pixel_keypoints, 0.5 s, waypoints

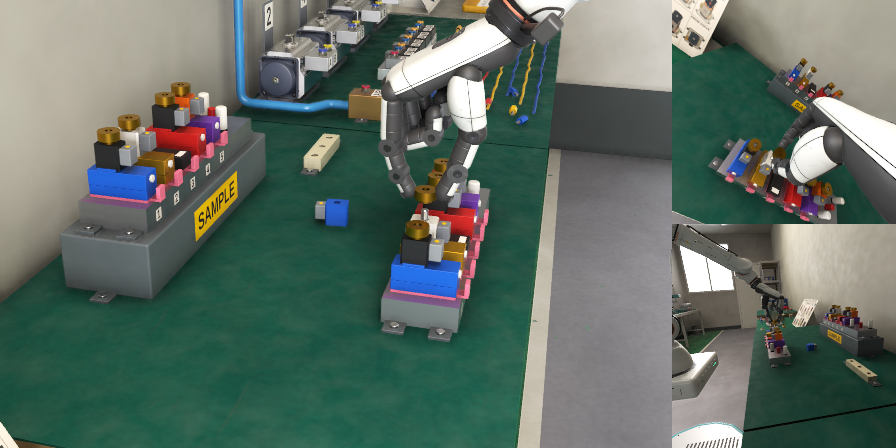R 103 -47 1011, -1 91 41, -97 -12 22, 9, tips 22 45 176, 22 86 178, 9 64 90, -14 60 79, -31 59 72. Base. Camera 517, 2 -91 -41

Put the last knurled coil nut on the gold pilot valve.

R595310507597461508581458506t501513496i502487496m500500500r500500500l501500500 B501500500
